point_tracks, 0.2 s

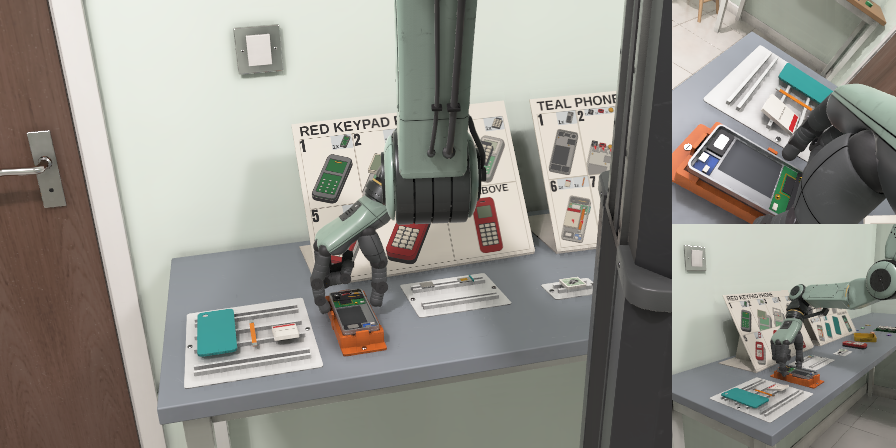R 22 121 1091, 7 96 25, -98 11 -15, 42, tips 19 14 149, 20 97 150, 8 53 87, -13 49 77. Base. Camera 1350, -6 -93 -37
0: (343.6, 226.5, 1.060)
1: (367.7, 296.2, 1.095)
2: (329.6, 301.2, 1.086)
3: (0.019, 0.014, 0.149)
4: (0.020, 0.097, 0.150)
5: (0.008, 0.053, 0.087)
6: (-0.013, 0.049, 0.077)
base: (0.000, 0.000, 0.000)

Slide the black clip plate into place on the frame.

0: (343.2, 221.1, 1.057)
1: (367.3, 291.3, 1.092)
2: (329.4, 296.2, 1.083)
5: (0.008, 0.053, 0.089)
6: (-0.013, 0.048, 0.079)
